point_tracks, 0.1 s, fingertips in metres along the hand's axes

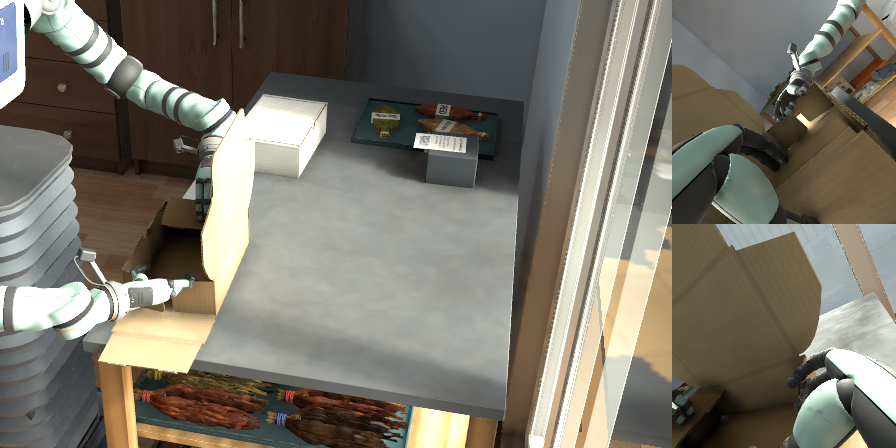R -287 85 1601, 16 -29 94, 98 13 -13, 47, tips 19 -4 94, 13 74 96, 5 37 62. L -252 -18 1788, -3 99 14, -4 -14 99, 57, tips 12 -6 104, 17 -75 105, 3 -76 105. Base. Camera 982, 4 -86 -51
0: (142.9, 298.1, 1.488)
1: (149.2, 269.7, 1.606)
2: (186.5, 275.2, 1.597)
3 thumb: (0.019, -0.004, 0.094)
4 index: (0.013, 0.074, 0.096)
5 middle: (0.005, 0.037, 0.062)
10: (204.6, 151.0, 1.771)
11: (205.6, 211.0, 1.826)
12: (201.7, 216.3, 1.750)
13 thumb: (0.012, -0.006, 0.104)
14 index: (0.017, -0.075, 0.105)
15 middle: (0.003, -0.076, 0.105)
base: (0.000, 0.000, 0.000)

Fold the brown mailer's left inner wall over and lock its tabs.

0: (143.3, 301.7, 1.492)
1: (148.9, 272.6, 1.609)
2: (187.0, 278.4, 1.601)
3 thumb: (0.013, -0.004, 0.093)
4 index: (0.008, 0.079, 0.096)
5 middle: (0.005, 0.037, 0.063)
10: (204.8, 156.9, 1.760)
11: (206.3, 213.5, 1.826)
12: (202.8, 223.1, 1.759)
13 thumb: (0.013, -0.013, 0.104)
14 index: (0.017, -0.074, 0.105)
